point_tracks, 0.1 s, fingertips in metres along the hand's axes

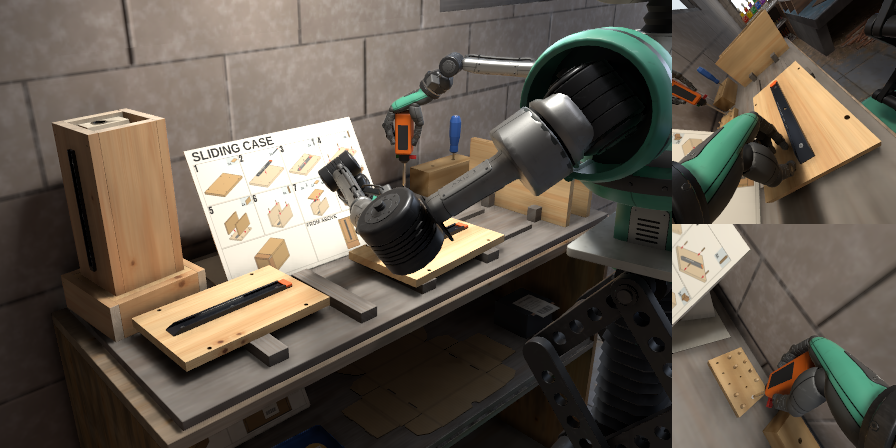R 168 -212 1646, -3 92 40, -93 -17 33, 37, tips 10 19 124, 21 69 126, 5 71 126, -13 74 122, -28 66 109. L 104 49 1341, 6 91 42, -72 32 -61, 10, tips 15 -29 124, 15 -64 125, 6 -44 74, -10 -40 66, -21 -39 60. Base. Camera 1454, -3 -92 -38
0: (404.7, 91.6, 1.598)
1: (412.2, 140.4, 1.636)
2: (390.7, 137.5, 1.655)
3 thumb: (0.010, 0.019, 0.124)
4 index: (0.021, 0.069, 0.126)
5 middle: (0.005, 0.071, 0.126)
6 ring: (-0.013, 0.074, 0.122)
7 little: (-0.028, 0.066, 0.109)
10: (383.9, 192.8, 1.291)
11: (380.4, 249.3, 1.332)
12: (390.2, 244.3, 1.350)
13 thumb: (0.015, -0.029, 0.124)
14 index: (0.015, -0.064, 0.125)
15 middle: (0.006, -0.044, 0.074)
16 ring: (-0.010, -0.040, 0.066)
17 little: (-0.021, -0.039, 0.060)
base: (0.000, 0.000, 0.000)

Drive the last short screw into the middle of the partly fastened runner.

0: (404.2, 89.0, 1.596)
1: (408.9, 137.5, 1.637)
2: (393.2, 135.5, 1.651)
3 thumb: (0.010, 0.042, 0.119)
4 index: (0.021, 0.058, 0.123)
5 middle: (0.004, 0.063, 0.123)
6 ring: (-0.012, 0.070, 0.121)
10: (383.6, 197.3, 1.294)
11: (380.2, 253.7, 1.334)
12: (390.6, 248.2, 1.353)
13 thumb: (0.013, -0.028, 0.125)
14 index: (0.014, -0.064, 0.125)
15 middle: (0.006, -0.043, 0.074)
17 little: (-0.021, -0.039, 0.059)
